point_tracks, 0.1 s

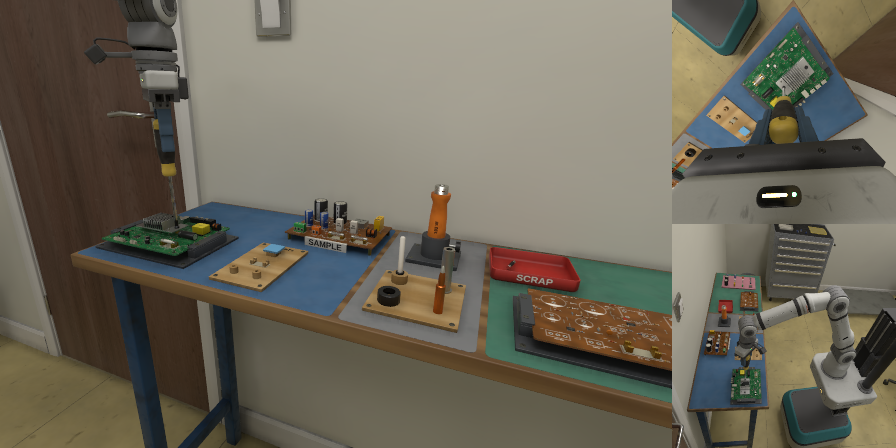R -307 -146 689, -2 94 33, -50 -30 81, 31. Base. Camera 294, 2 -94 -33
0: (156.2, 71.2, 0.649)
1: (167.3, 144.4, 0.669)
2: (163.2, 140.7, 0.710)
base: (0.000, 0.000, 0.000)

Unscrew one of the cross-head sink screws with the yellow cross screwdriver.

0: (156.5, 72.6, 0.650)
1: (173.7, 144.7, 0.682)
2: (158.1, 142.7, 0.700)
